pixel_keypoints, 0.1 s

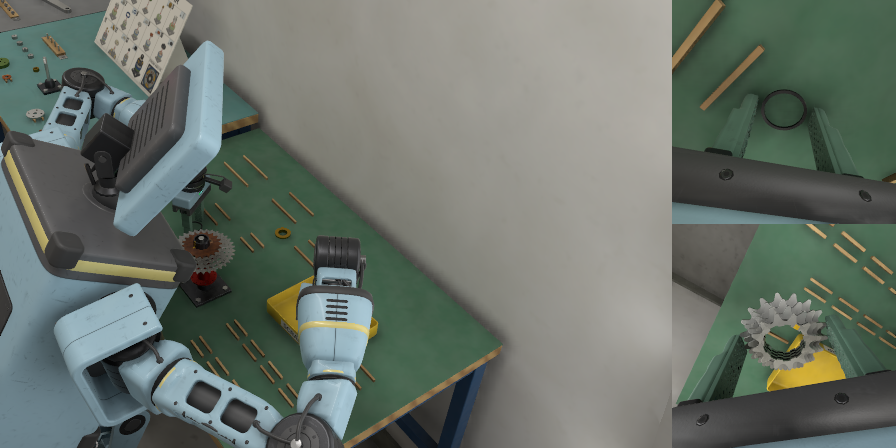R -17 212 1280, -9 76 64, -99 -15 5, 74. L -352 -1 1787, -8 76 65, -31 60 -74, 48. Base. Camera 1192, 7 -76 -65

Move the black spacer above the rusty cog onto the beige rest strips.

R495607500513682500467671500 L355439499351510497365483500 B500500500
